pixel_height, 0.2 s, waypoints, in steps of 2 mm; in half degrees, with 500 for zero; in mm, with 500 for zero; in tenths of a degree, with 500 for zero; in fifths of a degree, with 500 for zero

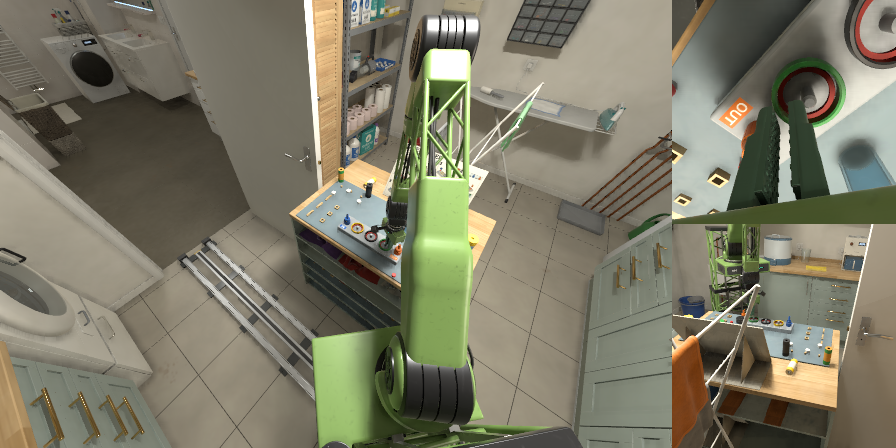R 233 854 591, 0 100 0, -35 0 94, 10. Base. Head -8 50. Camera 1759, 0 77 64, 100 0 0

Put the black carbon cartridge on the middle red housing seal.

R388242462500499500537 B499499500 E501500
